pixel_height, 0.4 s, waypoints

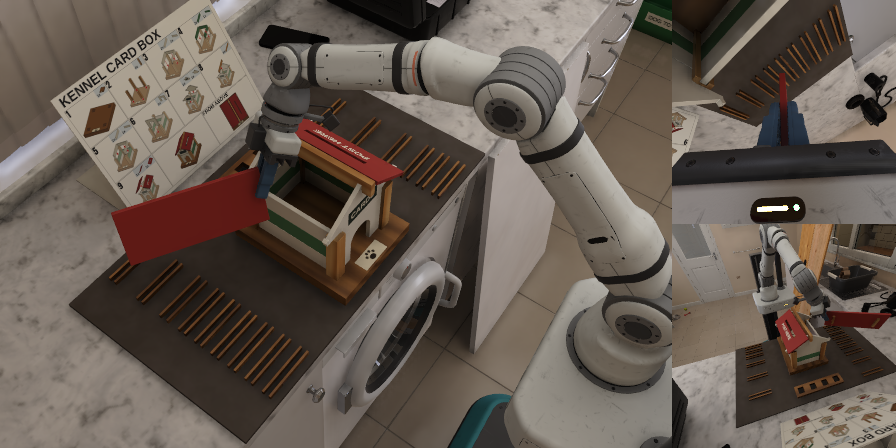R -126 962 771, -29 86 -43, 38 -31 -87, 8. Base. Camera 1213, 0 81 59, 100 0 0

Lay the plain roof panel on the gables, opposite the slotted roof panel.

R299182291463556493492 B500500500
